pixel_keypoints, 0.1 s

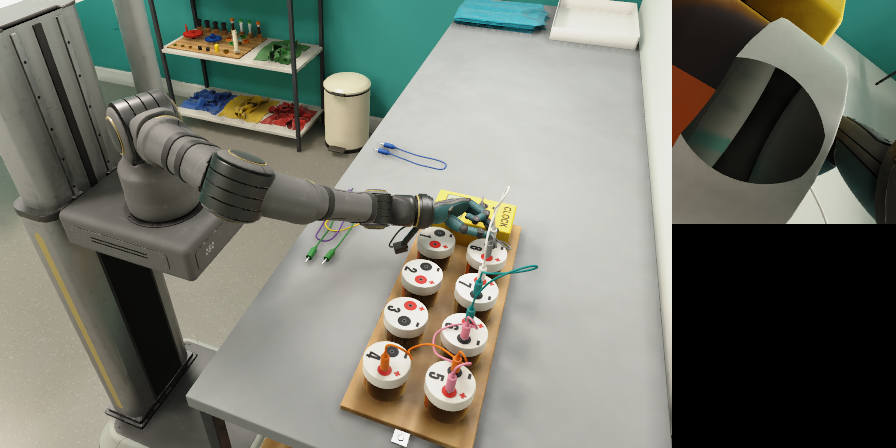R 284 13 968, 80 52 -30, 60 -62 50, 1, tips 11 29 104, 14 48 105, 6 38 53. Base. Camera 730, -1 -78 -63

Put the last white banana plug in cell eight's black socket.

R596466505649519507653511504t504525489i505475487m500500500 B500500500
